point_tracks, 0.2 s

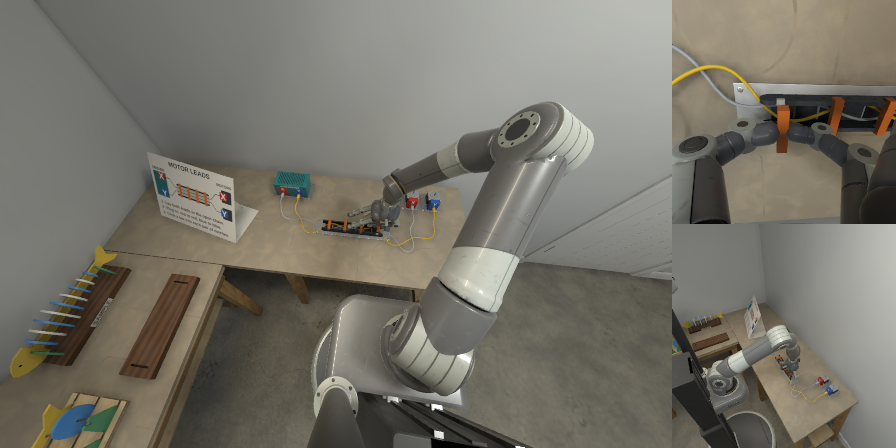R 182 11 978, -7 51 86, -99 -15 1, 5, tips 0 -17 156, 30 125 157, 0 12 159, -30 126 156. Base. Camera 1693, 0 -53 -85
0: (383.9, 210.2, 0.876)
1: (379.6, 226.0, 0.978)
2: (373.8, 225.1, 0.978)
3: (0.000, -0.017, 0.156)
4: (0.030, 0.125, 0.157)
5: (0.000, 0.012, 0.159)
6: (-0.030, 0.126, 0.156)
base: (0.000, 0.000, 0.000)

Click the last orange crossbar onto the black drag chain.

0: (383.1, 212.3, 0.890)
1: (378.3, 227.9, 0.992)
2: (373.9, 227.2, 0.992)
3: (0.000, -0.006, 0.150)
4: (0.030, 0.127, 0.156)
5: (0.000, -0.008, 0.147)
6: (-0.030, 0.125, 0.156)
